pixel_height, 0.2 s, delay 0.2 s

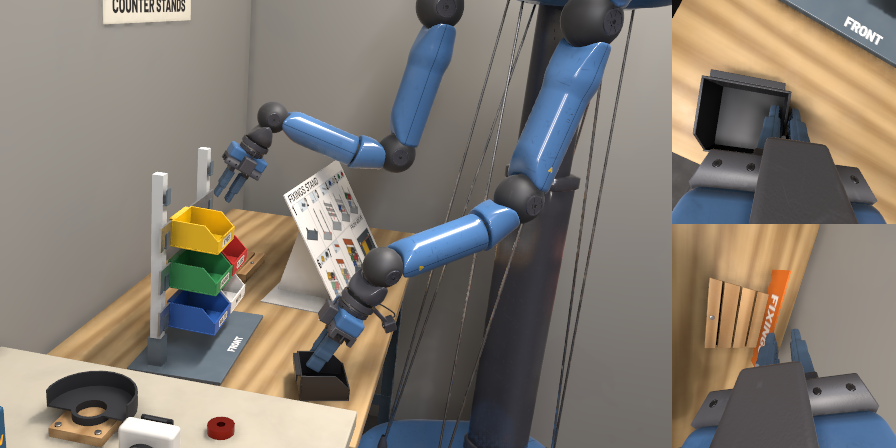R -238 488 1704, -49 87 -8, -82 -49 -30, 21. L 12 664 1224, -50 86 -6, -12 0 99, 15. Base. Camera 695, 2 30 95, 100 -8 0

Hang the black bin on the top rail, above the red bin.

R223193208 L314357036500500500485 B500500500
